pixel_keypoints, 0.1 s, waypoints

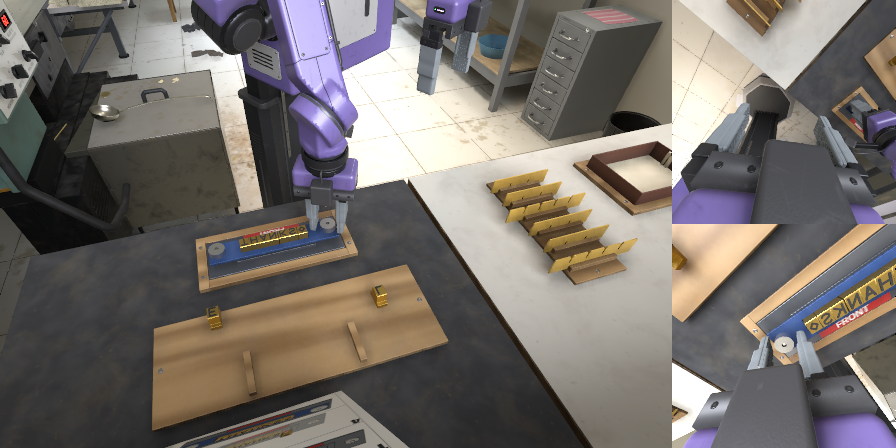R -15 -4 689, 1 70 71, -99 -11 12, 36. L 178 -246 654, 1 70 71, -68 53 -51, 94. Base. Camera 526, -1 -70 -71

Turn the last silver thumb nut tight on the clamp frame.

R489411499500481528482510471 L622155501 B501500500
